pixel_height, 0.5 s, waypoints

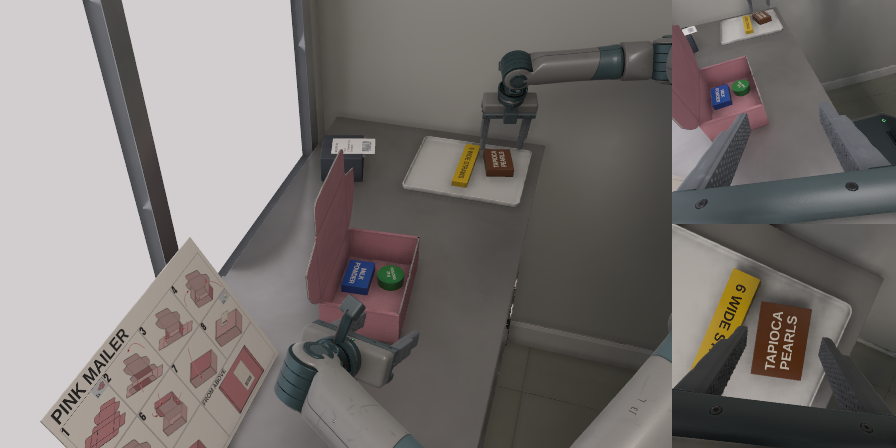R 397 974 1582, 2 95 30, 100 0 -7, 84. L 47 805 765, 41 49 76, 88 0 -48, 80. Base. Camera 1051, -2 61 79, 100 4 0

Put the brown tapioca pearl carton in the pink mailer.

R497160023500501500491 L385329246500500500500 B500500500
